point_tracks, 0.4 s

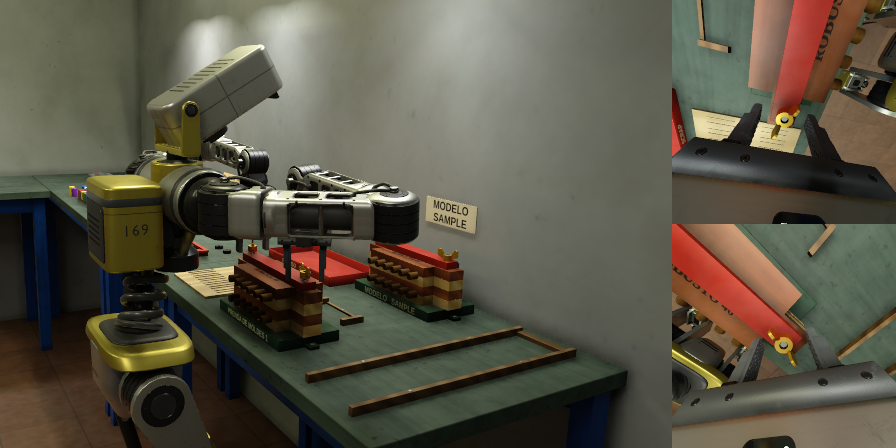R -66 108 1433, -2 95 30, 100 3 -4, 60. L -205 54 1653, -4 98 20, -85 7 -52, 60. Base. Camera 1400, 3 -98 -19
0: (304.3, 219.9, 1.397)
1: (285.3, 273.1, 1.434)
2: (322.6, 274.3, 1.431)
10: (252.4, 196.9, 1.629)
11: (236.7, 246.5, 1.632)
12: (266.4, 243.7, 1.674)
base: (0.000, 0.000, 0.000)

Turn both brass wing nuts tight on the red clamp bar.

0: (312.7, 214.2, 1.419)
1: (292.8, 268.2, 1.444)
2: (329.9, 269.7, 1.442)
10: (255.5, 195.1, 1.650)
11: (240.4, 244.2, 1.653)
12: (269.6, 241.1, 1.695)
